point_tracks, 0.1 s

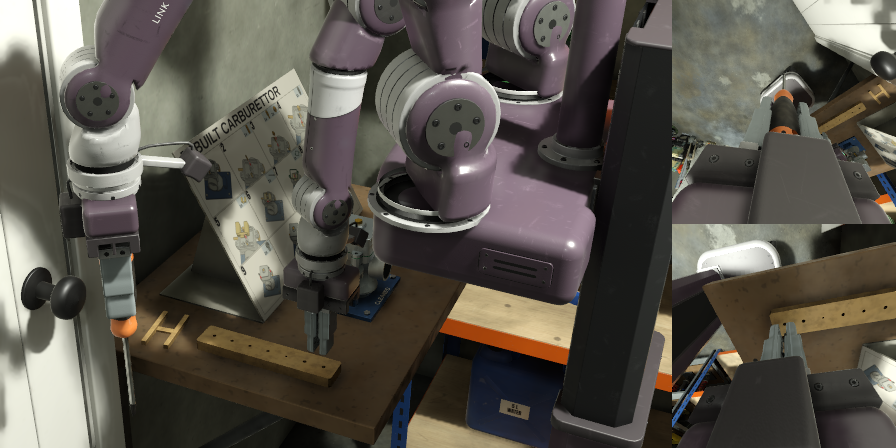R -22 166 1327, -2 87 48, -92 -21 34, 8. L -221 72 961, -2 88 48, -24 -47 85, 32. Base. Camera 852, 3 -88 -48
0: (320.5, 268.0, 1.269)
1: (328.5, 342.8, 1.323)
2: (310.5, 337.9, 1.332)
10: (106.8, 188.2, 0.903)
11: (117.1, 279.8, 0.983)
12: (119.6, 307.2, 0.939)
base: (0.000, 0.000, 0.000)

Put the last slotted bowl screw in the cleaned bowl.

0: (322.5, 262.6, 1.275)
1: (329.7, 337.0, 1.329)
2: (313.3, 332.7, 1.338)
10: (106.9, 187.9, 0.903)
11: (117.3, 282.0, 0.979)
12: (119.3, 304.5, 0.942)
